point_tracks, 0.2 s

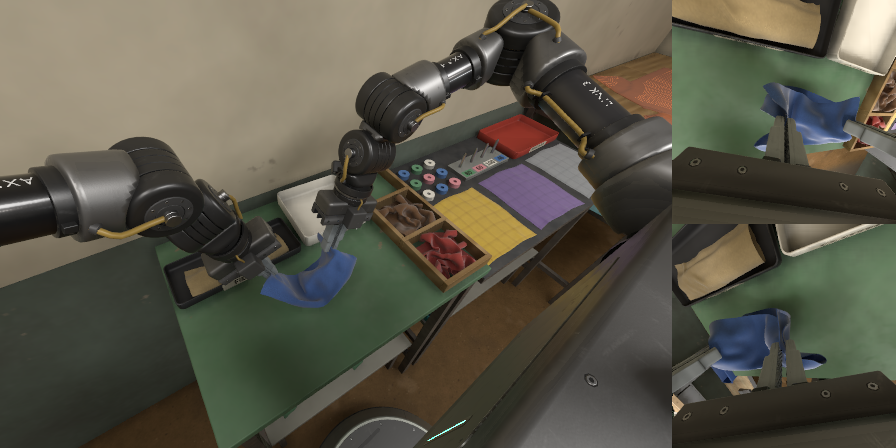R -13 41 616, -31 77 55, 81 -8 58, 7. L -126 87 565, 26 47 85, 82 -57 7, 3. Base. Camera 615, 5 -67 -74
0: (348.4, 194.7, 0.550)
1: (323.1, 244.1, 0.608)
2: (334.1, 242.5, 0.624)
10: (232.9, 243.2, 0.464)
11: (272.6, 266.0, 0.566)
12: (262.5, 273.1, 0.564)
base: (0.000, 0.000, 0.000)

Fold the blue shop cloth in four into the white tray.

0: (347.9, 181.2, 0.552)
1: (322.5, 231.9, 0.609)
2: (332.5, 230.8, 0.624)
10: (239.3, 226.4, 0.466)
11: (278.3, 251.8, 0.568)
12: (267.1, 259.6, 0.567)
